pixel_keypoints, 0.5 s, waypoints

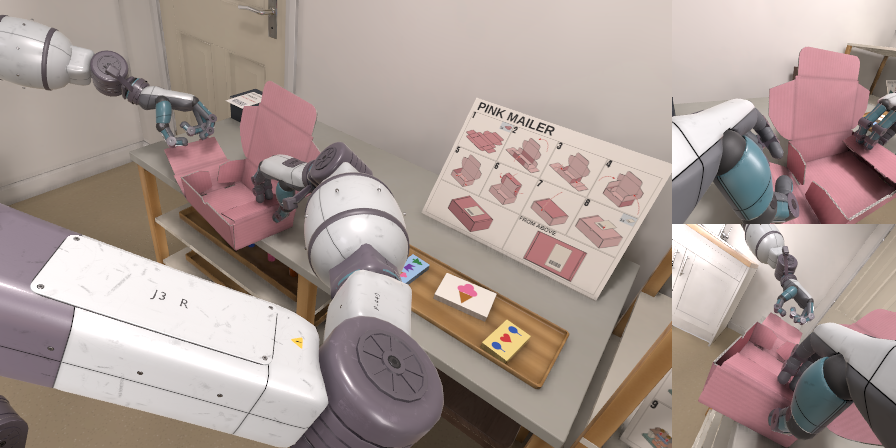R -141 -42 975, -31 57 76, -57 -75 33, 37, tips 21 29 154, 29 86 154, 6 87 155. L -343 -197 1102, 39 92 4, -85 37 -36, 14, tips 24 -33 133, 26 -82 135, 9 -54 93. Base. Camera 641, 9 -79 -60

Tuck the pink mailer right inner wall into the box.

R447418504441486504429460502t500500500i500500500m499497499 L343315521358381510368377512t500500500i500500500m500500500 B500500500
